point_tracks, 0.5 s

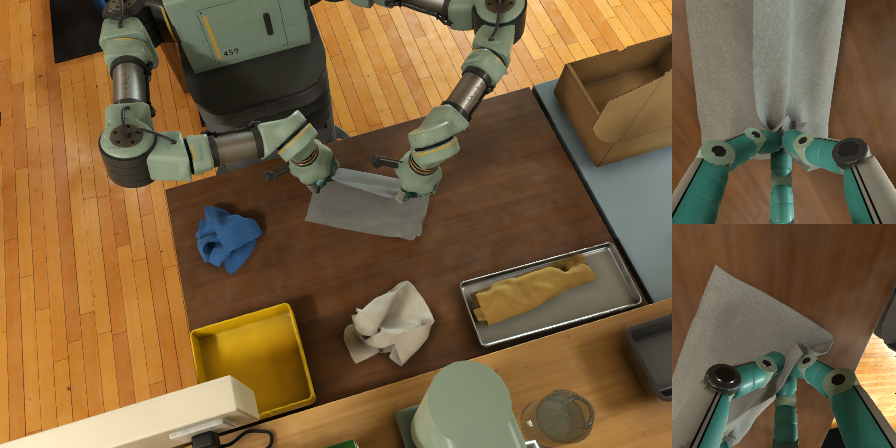R -30 -103 1244, 22 24 95, 17 -96 21, 0, tips 0 -7 148, 4 6 148, -6 6 148. L 159 -72 1225, -7 32 95, -34 -90 28, 2, tips 0 7 145, 6 -7 145, -7 -7 146. Base. Camera 1953, -7 -41 -91
0: (307.6, 157.6, 1.130)
1: (320.9, 180.9, 1.242)
2: (322.5, 172.4, 1.246)
3: (0.000, -0.007, 0.148)
4: (0.004, 0.006, 0.148)
5: (-0.006, 0.006, 0.148)
10: (419.1, 167.7, 1.111)
11: (405.9, 185.7, 1.228)
12: (409.6, 194.4, 1.222)
13: (0.000, 0.007, 0.145)
14: (0.006, -0.007, 0.145)
15: (-0.007, -0.007, 0.146)
base: (0.000, 0.000, 0.000)

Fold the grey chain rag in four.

0: (304.7, 174.7, 1.133)
1: (317.1, 201.4, 1.243)
2: (320.8, 178.3, 1.252)
3: (0.000, 0.018, 0.132)
4: (-0.026, -0.015, 0.122)
5: (0.022, -0.013, 0.123)
10: (415.9, 180.1, 1.112)
11: (403.3, 196.3, 1.229)
12: (407.8, 204.0, 1.225)
13: (0.000, -0.004, 0.139)
14: (0.002, -0.001, 0.142)
15: (-0.002, -0.001, 0.142)
